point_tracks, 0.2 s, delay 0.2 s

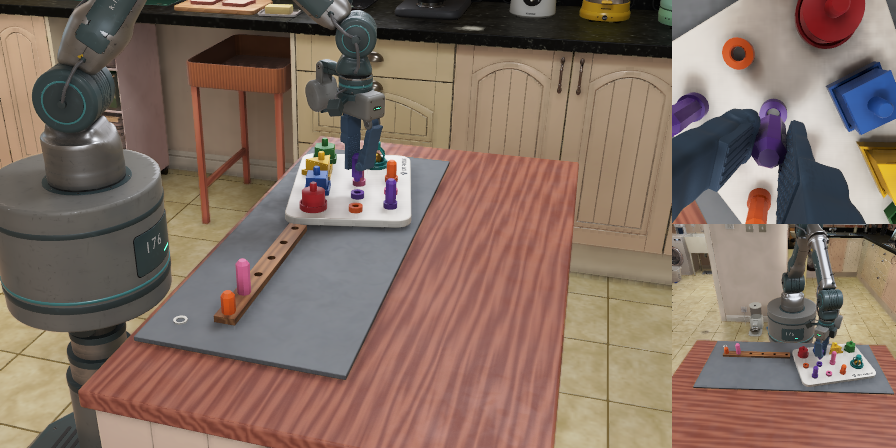R 35 -119 1542, -1 90 44, -65 -34 68, 19. Base. Camera 669, 0 -90 -44
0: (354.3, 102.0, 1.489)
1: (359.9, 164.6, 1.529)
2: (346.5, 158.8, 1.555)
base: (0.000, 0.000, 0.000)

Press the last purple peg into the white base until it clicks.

0: (354.4, 107.0, 1.495)
1: (357.2, 167.7, 1.542)
2: (350.3, 164.8, 1.555)
